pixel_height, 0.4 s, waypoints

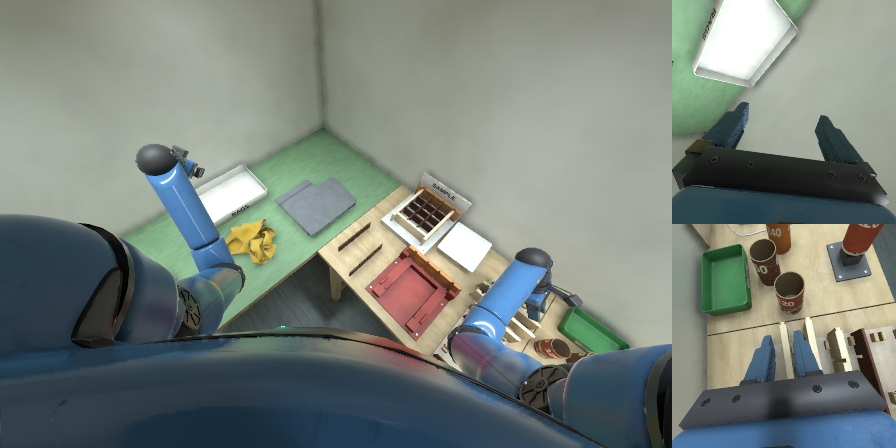R 640 758 130, 42 78 -47, -75 -1 -66, 28. L -485 510 533, -36 67 65, -83 -55 11, 94. Base. Camera 861, 0 85 52, 100 0 0

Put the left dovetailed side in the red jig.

R526314057499499498500 L182163350 B500500500
